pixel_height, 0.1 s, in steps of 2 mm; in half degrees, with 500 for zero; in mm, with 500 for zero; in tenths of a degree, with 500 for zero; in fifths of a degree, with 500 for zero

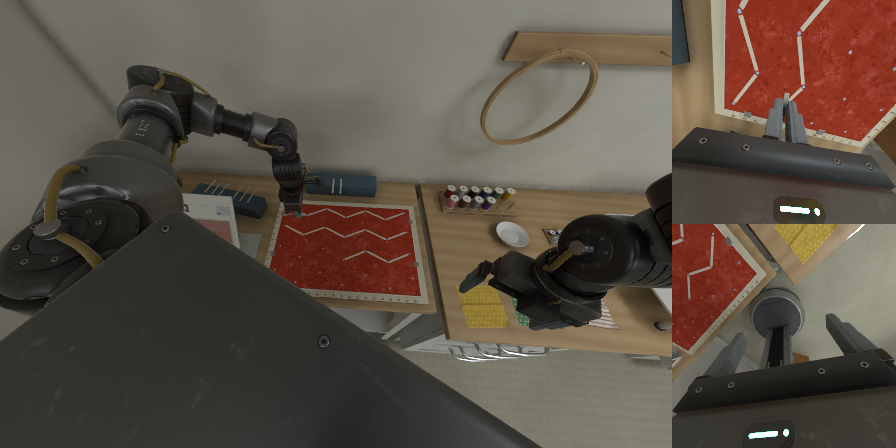R 292 412 105, 0 100 0, 85 0 -53, 110. L -129 621 463, 0 100 1, -1 1 -100, 6. Base. Head 32 56. Camera 1520, 0 83 56, 100 0 0

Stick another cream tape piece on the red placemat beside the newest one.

R499303554 L312223446499522500501
